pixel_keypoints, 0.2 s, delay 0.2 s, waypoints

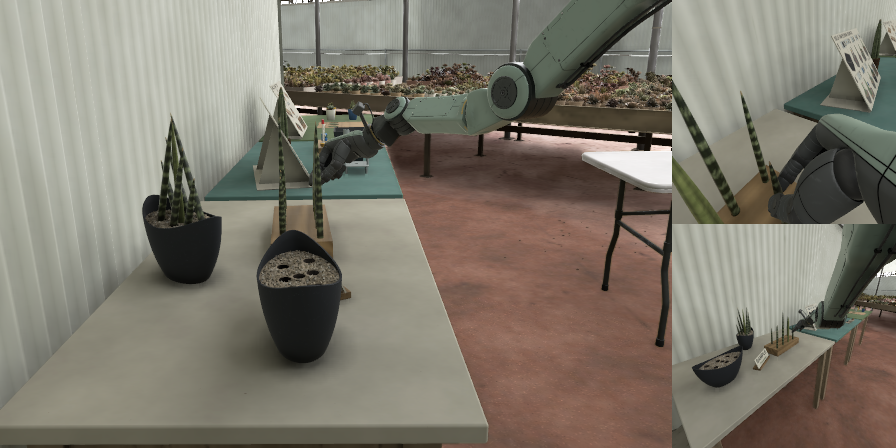R -48 -106 1423, -59 81 -6, -44 -25 86, 0, tips 20 43 148, 22 66 150, 8 53 86, -14 48 76. Base. Camera 437, -2 -96 -29

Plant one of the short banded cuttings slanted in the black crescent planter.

R508371499481430498478428498t501511497i502488496m500500493r500501495 B500500500
